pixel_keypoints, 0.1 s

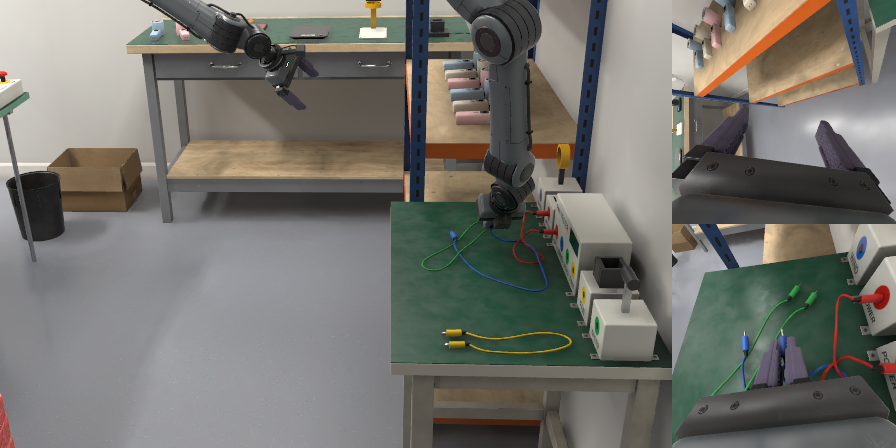R 352 -6 1823, -3 33 94, 100 -4 4, 11. L -79 -356 2126, 59 45 67, -31 89 -33, 94. Base. Camera 833, -2 -91 -42

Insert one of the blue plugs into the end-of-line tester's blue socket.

R660470495653496496662497494 L441258500 B500500500
